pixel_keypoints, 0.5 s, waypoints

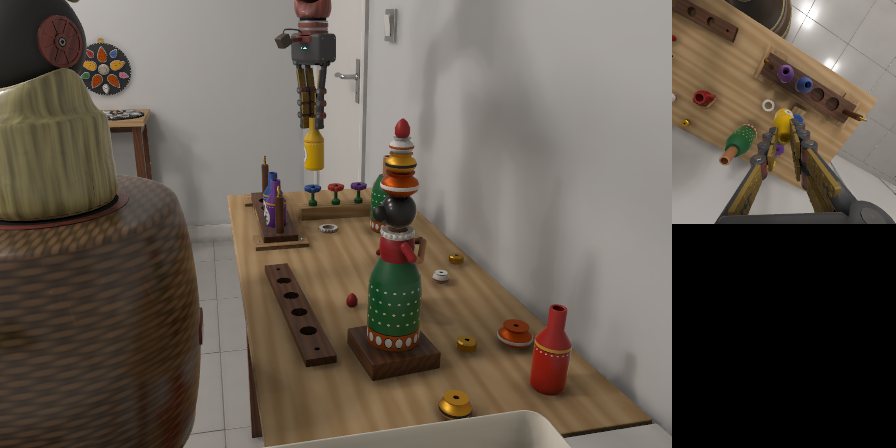R -48 -230 1264, 0 95 32, -71 -23 67, 19. Camera 450, 1 -94 -34

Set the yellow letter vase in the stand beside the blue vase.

R432285545438366549428363540
